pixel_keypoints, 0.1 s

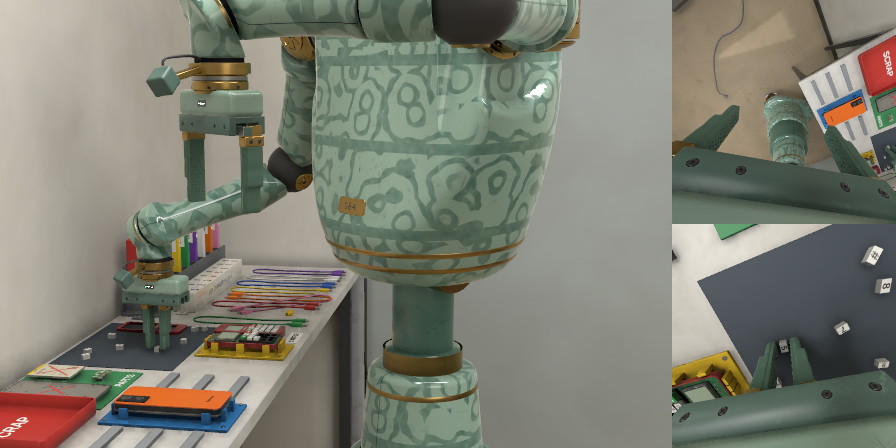R -323 213 1721, 0 99 16, -96 -4 27, 17. L -130 -31 1091, 0 99 16, -61 -12 78, 110. Base. Camera 503, 0 -99 -16

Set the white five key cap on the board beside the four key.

R320577500328675501315673499 B500500500
